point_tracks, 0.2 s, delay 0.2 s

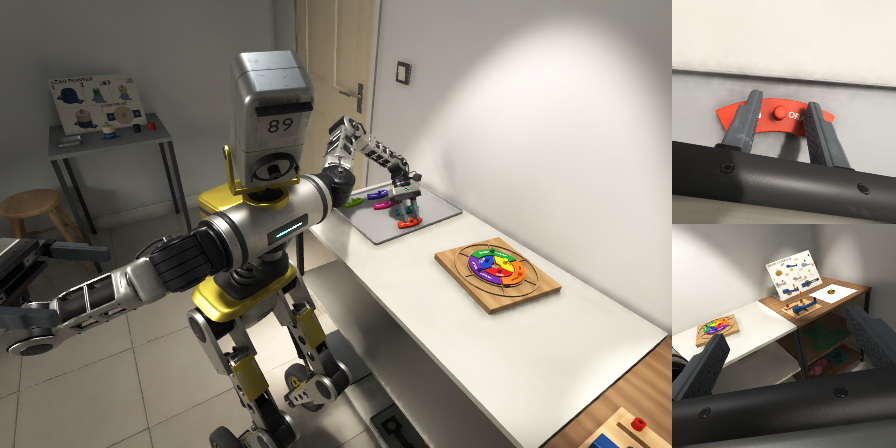R -330 74 477, 100 7 7, 2 53 -85, 110. L 280 -22 1403, 24 97 -9, -92 20 -35, 40. Base. Camera 786, 3 -83 -55
0: (-25.3, 275.8, 0.469)
1: (101.0, 251.2, 0.532)
2: (42.0, 320.1, 0.422)
10: (401.8, 186.2, 1.413)
11: (403.2, 218.6, 1.392)
12: (416.9, 215.5, 1.413)
base: (0.000, 0.000, 0.000)

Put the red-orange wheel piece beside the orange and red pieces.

10: (401.8, 186.1, 1.413)
11: (404.7, 218.2, 1.395)
12: (415.4, 215.8, 1.411)
